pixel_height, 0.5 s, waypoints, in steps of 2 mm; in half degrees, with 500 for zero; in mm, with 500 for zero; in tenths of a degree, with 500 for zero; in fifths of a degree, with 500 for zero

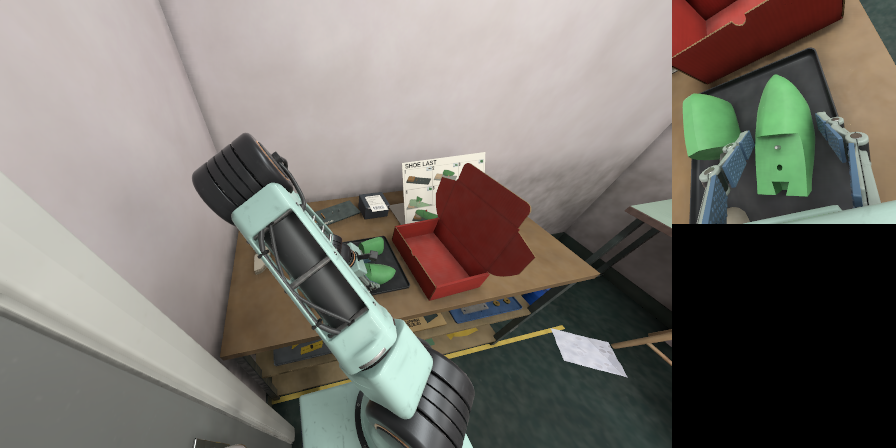R 126 687 476, 51 81 29, 23 19 -95, 91. Base. Head -13 43. Camera 1526, 0 68 73, 100 0 0

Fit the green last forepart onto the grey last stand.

R369272420500500500481
